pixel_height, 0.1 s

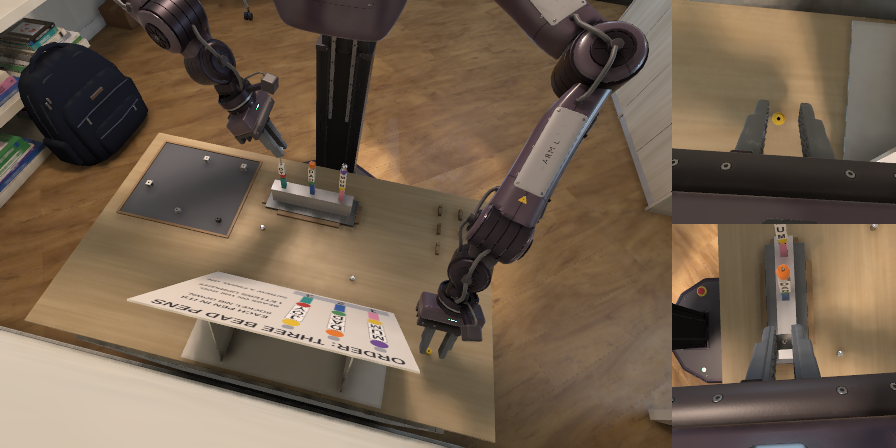R -96 526 497, 49 87 -9, -18 0 -98, 13. L 232 669 108, -11 87 -49, -97 0 22, 28. Base. Camera 786, 5 86 50, 100 -5 0

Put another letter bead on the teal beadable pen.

R278148256500500500487 L432348117 B500500500
